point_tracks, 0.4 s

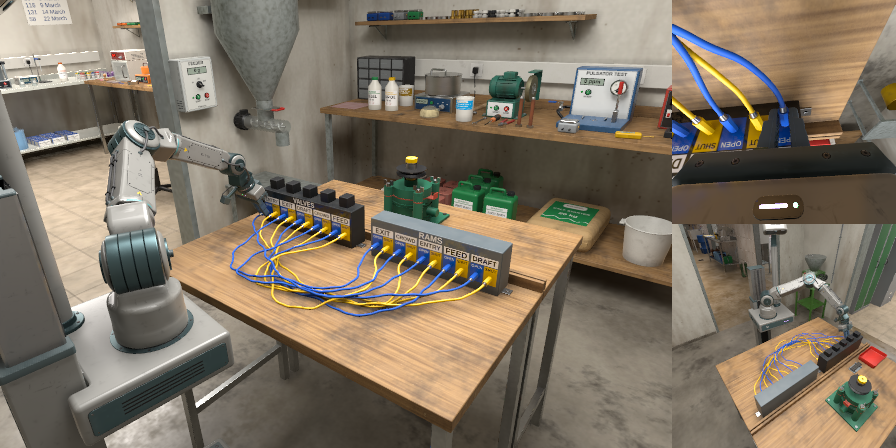R -254 -45 1614, 34 64 69, -76 -24 60, 12. Base. Camera 664, -4 -91 -41
0: (245.9, 186.1, 1.532)
1: (265.2, 211.2, 1.604)
2: (259.0, 209.2, 1.624)
base: (0.000, 0.000, 0.000)

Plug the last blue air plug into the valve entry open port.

0: (250.7, 184.6, 1.545)
1: (268.5, 208.9, 1.622)
2: (264.6, 207.7, 1.635)
base: (0.000, 0.000, 0.001)
